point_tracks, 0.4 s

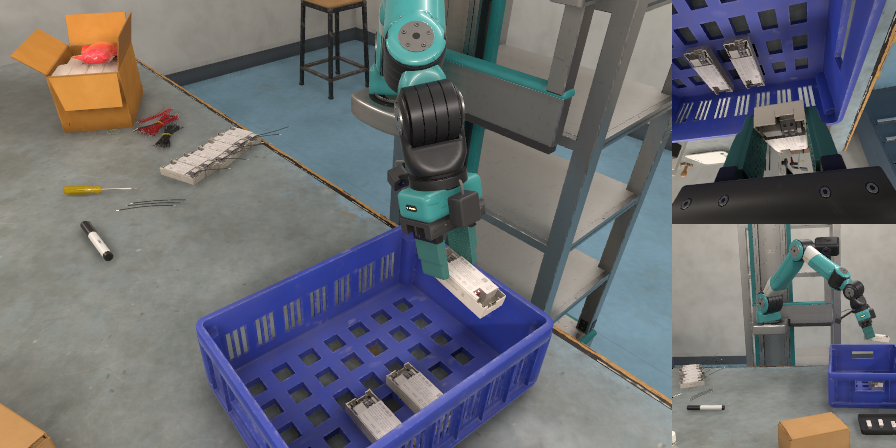R 144 45 680, 19 93 33, 80 -34 49, 40. Camera 1394, -1 -81 -59
0: (435.7, 168.2, 0.641)
1: (431.3, 267.5, 0.665)
2: (464.2, 249.9, 0.695)

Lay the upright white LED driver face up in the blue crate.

0: (430.8, 196.2, 0.663)
1: (439.4, 292.1, 0.678)
2: (466.8, 276.4, 0.701)
